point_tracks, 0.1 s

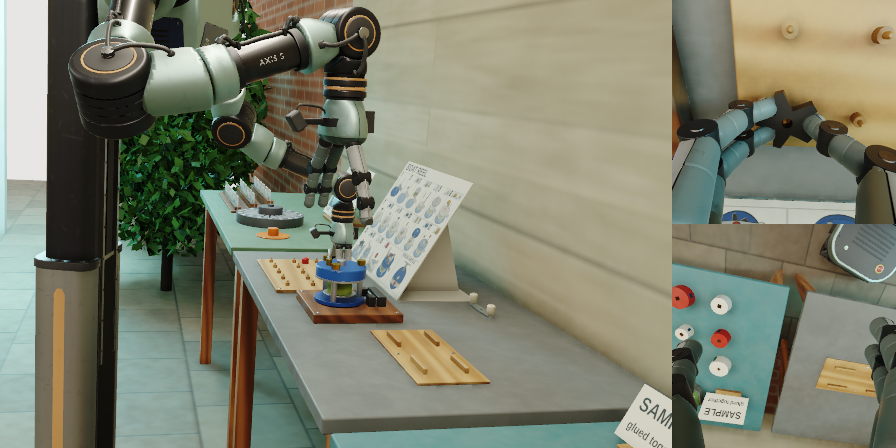R 5 -26 1119, -4 98 18, -47 -18 87, 126, tips 0 -75 146, 12 74 147, -12 74 147. L 6 137 2024, -7 98 17, -24 -18 95, 19, tips 0 23 145, 12 -13 147, -12 -13 147. Base. Camera 519, 7 -98 -18
0: (342.7, 118.1, 1.098)
1: (364.8, 212.9, 1.056)
2: (315.4, 196.6, 1.183)
3: (0.000, -0.075, 0.146)
4: (0.012, 0.074, 0.147)
5: (-0.012, 0.074, 0.147)
10: (340.7, 230.5, 2.003)
11: (335.5, 275.0, 2.042)
12: (339.3, 278.9, 2.005)
13: (0.000, 0.023, 0.145)
14: (0.012, -0.013, 0.147)
15: (-0.012, -0.013, 0.147)
base: (0.000, 0.000, 0.000)

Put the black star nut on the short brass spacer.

0: (342.5, 118.0, 1.098)
1: (364.6, 212.7, 1.056)
2: (315.3, 196.4, 1.183)
10: (340.9, 225.9, 2.001)
11: (336.4, 271.3, 2.034)
12: (338.7, 273.6, 2.010)
13: (0.000, 0.014, 0.143)
14: (0.012, -0.004, 0.144)
15: (-0.012, -0.005, 0.144)
